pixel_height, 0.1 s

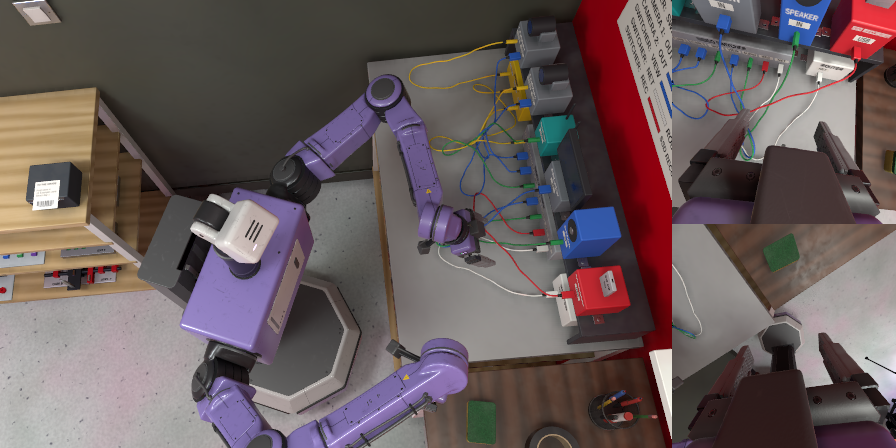R 113 1220 129, 0 100 0, -31 0 -95, 94. L 261 1343 456, 62 79 4, 8 -1 -100, 94. Base. Camera 1528, -6 93 36, 100 7 0

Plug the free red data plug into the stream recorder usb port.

done
